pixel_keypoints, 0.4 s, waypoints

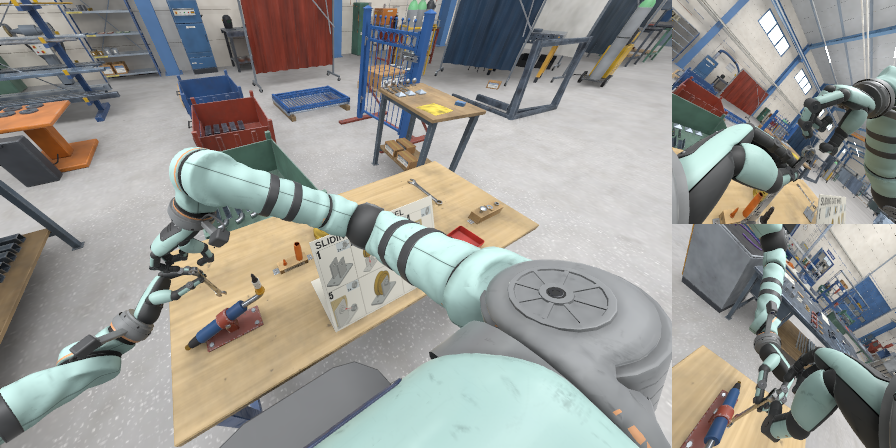R -275 82 424, -1 68 73, -95 23 -22, 17, tips 14 18 91, 14 60 92, 5 36 60. L -278 109 453, 95 -25 18, 31 78 -54, 0, tips 13 -34 104, 20 -44 105, 5 -43 105. Base. Head -29 46. Camera 714, 0 -70 -72

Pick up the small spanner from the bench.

R312488466360553472342560474t500501500i500501500m500500502 L297606500t504470482i497516492m498516490 B500500500 E500499
